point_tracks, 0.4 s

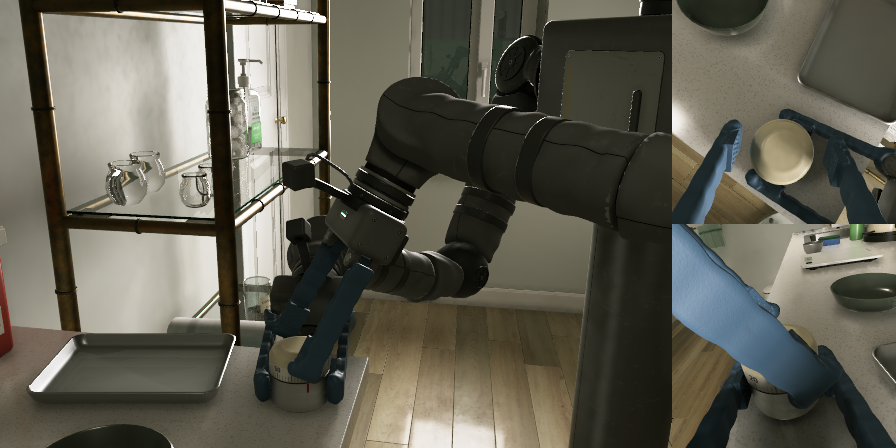R -38 165 667, -7 51 -86, -100 -2 7, 58. L -39 122 658, -48 87 10, -27 -26 93, 81. Camera 360, 0 -96 -27
0: (310.2, 309.0, 0.770)
1: (336.0, 382.6, 0.664)
2: (261.4, 379.9, 0.670)
10: (353.4, 240.9, 0.646)
11: (287.1, 322.5, 0.705)
12: (308.2, 365.0, 0.612)

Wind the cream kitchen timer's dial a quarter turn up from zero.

0: (310.4, 309.0, 0.770)
1: (331.4, 382.4, 0.665)
2: (266.2, 380.1, 0.669)
10: (353.0, 243.2, 0.646)
11: (290.1, 332.1, 0.686)
12: (302.8, 357.9, 0.630)
